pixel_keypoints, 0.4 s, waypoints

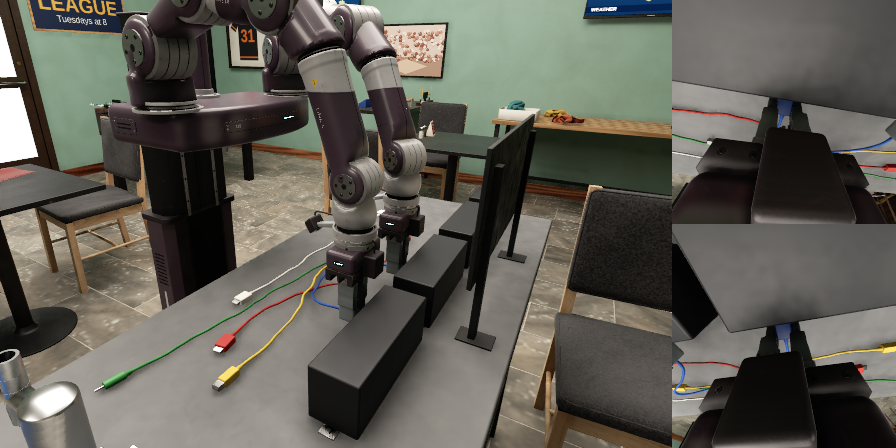R 27 143 684, -1 93 38, -52 32 -79, 20. L 124 84 835, -1 93 38, -51 32 -80, 20. Base. Camera 439, 1 -93 -38

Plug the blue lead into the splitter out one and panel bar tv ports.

R522531493523623483517632507 L567479495561565505565558486 B501500500
